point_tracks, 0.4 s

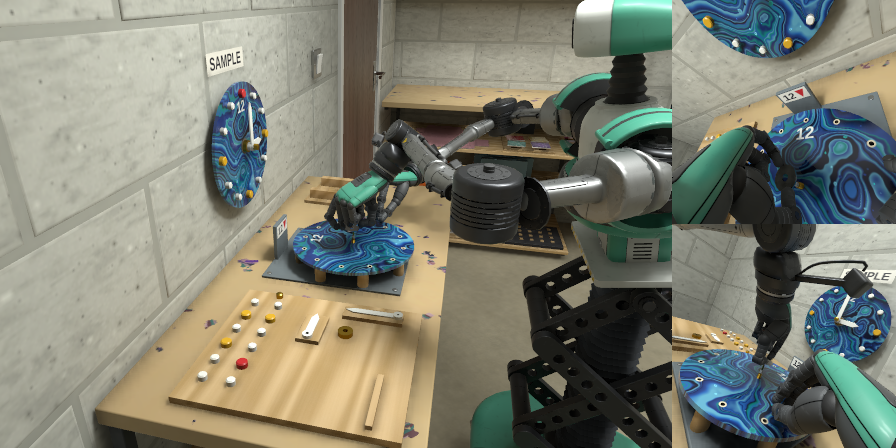R 101 -19 1136, -37 92 -15, -73 -39 -56, 0, tips 15 40 125, 21 52 125, 4 50 125, -12 51 122, -28 90 109. L 33 15 1053, 0 91 41, 96 -12 27, 16, tips 17 -25 107, 18 -67 108, 6 -45 62, -10 -42 56, -22 -42 51. Base. Camera 528, 0 -91 -42
0: (397.7, 167.5, 1.155)
1: (382.1, 216.4, 1.142)
2: (376.2, 212.8, 1.131)
3: (0.015, 0.040, 0.125)
4: (0.021, 0.052, 0.125)
5: (0.004, 0.050, 0.125)
6: (-0.012, 0.051, 0.122)
7: (-0.028, 0.090, 0.109)
10: (351.7, 176.1, 1.004)
11: (358.6, 228.8, 1.058)
12: (342.7, 230.9, 1.049)
13: (0.017, -0.025, 0.107)
14: (0.018, -0.067, 0.108)
15: (0.006, -0.045, 0.062)
16: (-0.010, -0.042, 0.056)
17: (-0.022, -0.042, 0.051)
base: (0.000, 0.000, 0.000)

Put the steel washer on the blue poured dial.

0: (397.8, 167.4, 1.155)
1: (382.2, 216.3, 1.142)
2: (376.2, 212.8, 1.131)
3: (0.015, 0.041, 0.124)
4: (0.021, 0.050, 0.125)
10: (353.1, 175.9, 1.005)
11: (356.6, 228.9, 1.058)
12: (347.4, 230.1, 1.053)
13: (0.017, -0.028, 0.105)
14: (0.018, -0.062, 0.106)
16: (-0.011, -0.042, 0.057)
17: (-0.021, -0.041, 0.051)
